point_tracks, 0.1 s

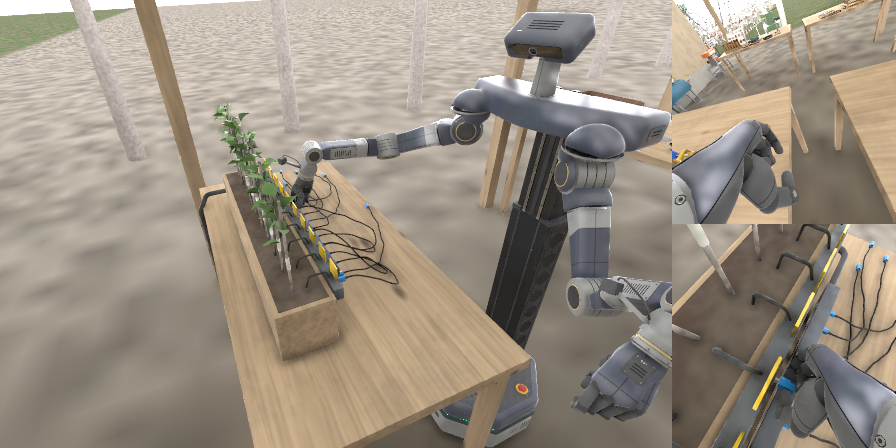R -153 -50 1381, -6 100 -4, -37 1 93, 5, tips 14 34 105, 18 63 108, 6 45 63, -10 43 56, -22 42 51. L 438 309 647, -16 69 70, 73 -40 56, 15, tips 17 -26 107, 17 -68 107, 6 -44 74, -10 -40 66, -22 -39 60. Base. Camera 854, -5 -84 -55
0: (297.1, 179.0, 1.385)
1: (296.0, 209.8, 1.370)
2: (294.3, 210.1, 1.392)
3: (0.014, 0.034, 0.105)
4: (0.018, 0.063, 0.108)
5: (0.006, 0.045, 0.063)
6: (-0.010, 0.043, 0.056)
7: (-0.022, 0.042, 0.051)
10: (626.9, 367.4, 0.562)
11: (581.6, 388.1, 0.657)
12: (574.7, 401.2, 0.637)
13: (0.017, -0.026, 0.107)
14: (0.017, -0.068, 0.107)
15: (0.006, -0.044, 0.074)
16: (-0.010, -0.040, 0.066)
17: (-0.022, -0.039, 0.060)
base: (0.000, 0.000, 0.000)

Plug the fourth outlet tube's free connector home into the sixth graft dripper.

0: (300.0, 178.4, 1.390)
1: (298.7, 209.1, 1.371)
2: (297.2, 209.5, 1.400)
3: (0.016, 0.029, 0.106)
4: (0.017, 0.065, 0.108)
5: (0.006, 0.043, 0.069)
6: (-0.010, 0.042, 0.059)
7: (-0.022, 0.041, 0.054)
10: (627.2, 367.2, 0.562)
11: (581.7, 387.9, 0.657)
12: (574.9, 401.0, 0.637)
16: (-0.010, -0.040, 0.065)
17: (-0.021, -0.039, 0.059)
